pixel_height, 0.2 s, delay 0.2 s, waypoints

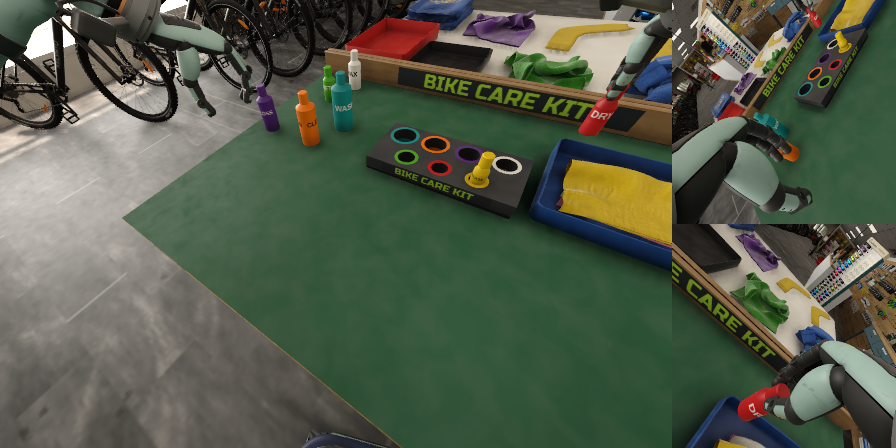R 404 220 398, 0 100 0, 66 0 75, 11, tips 13 28 104, 17 51 105, 3 52 105. L -177 181 379, 0 100 0, -79 0 -61, 43, tips 12 -12 105, 18 -67 105, 3 -67 105. Base. Camera 357, -7 79 61, 100 9 0

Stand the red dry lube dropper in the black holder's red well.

R559090137500494501489t502515495i500491497m501497499 L227100176500500500499t500500500i500500500m500501500 B500500500
